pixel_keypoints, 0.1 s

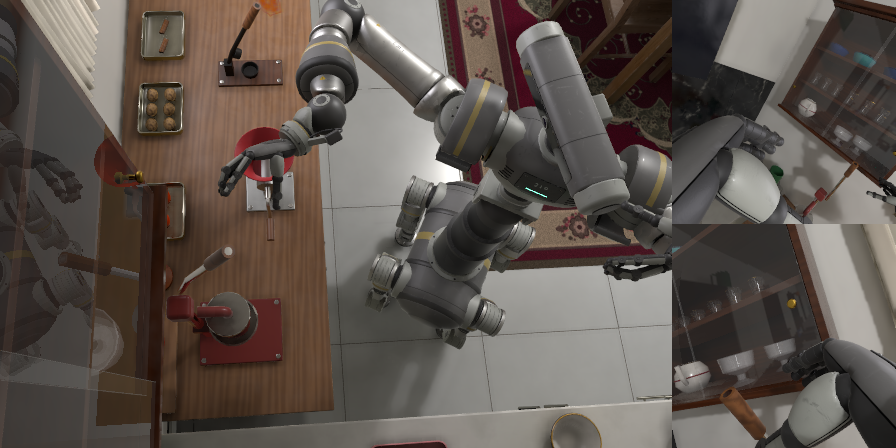R -142 -46 983, -26 97 0, -87 -23 -44, 79, tips 13 -7 104, 18 85 105, 4 86 105, -11 86 102, -24 85 88. L 418 16 856, -90 -26 36, 39 -84 36, 81, tips 13 10 103, 18 -89 104, 3 -89 105, -11 -90 102, -24 -88 86. Camera 2469, 5 -31 -95

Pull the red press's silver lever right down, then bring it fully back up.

done
